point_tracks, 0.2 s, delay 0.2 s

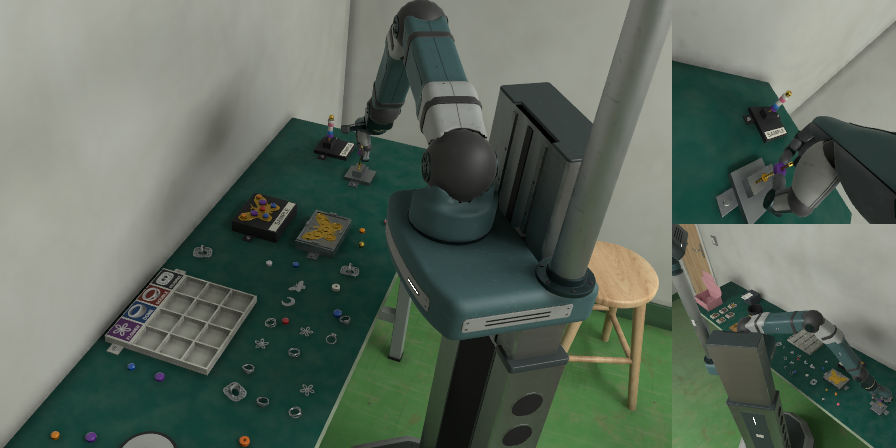R 66 -181 1939, -7 77 64, -13 -64 76, 10, tips 17 24 106, 19 54 108, 6 43 72. Base. Camera 1083, 6 -80 -60
0: (364.8, 113.2, 1.862)
1: (361.4, 156.4, 1.928)
2: (359.6, 149.8, 1.950)
3: (0.017, 0.024, 0.106)
4: (0.019, 0.054, 0.108)
5: (0.006, 0.043, 0.072)
base: (0.000, 0.000, 0.000)

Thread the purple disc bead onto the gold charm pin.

0: (363.5, 123.1, 1.879)
1: (360.0, 165.5, 1.945)
2: (358.3, 159.0, 1.967)
3: (0.017, 0.024, 0.107)
4: (0.019, 0.053, 0.108)
base: (0.000, 0.000, -0.001)
